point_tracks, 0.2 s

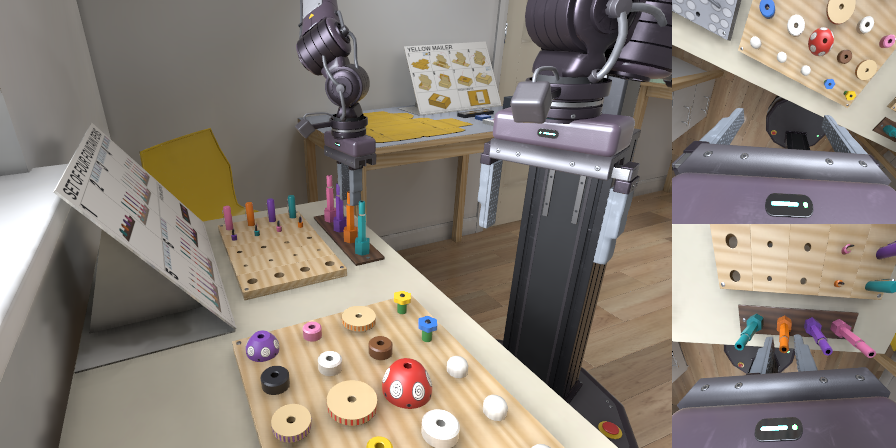R 28 -54 866, 3 91 41, -51 -34 79, 27. L 214 7 462, 4 91 42, -69 -28 67, 110. Camera 1133, -3 -91 -42
0: (347.9, 134.0, 0.816)
1: (355.8, 198.7, 0.847)
2: (342.9, 191.7, 0.884)
10: (560.5, 113.1, 0.412)
11: (483.4, 213.3, 0.505)
12: (609.2, 249.8, 0.418)

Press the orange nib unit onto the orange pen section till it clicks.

0: (347.4, 127.4, 0.811)
1: (355.8, 192.6, 0.842)
2: (342.3, 185.9, 0.879)
10: (560.5, 113.2, 0.412)
11: (483.3, 213.3, 0.505)
12: (609.2, 249.9, 0.418)
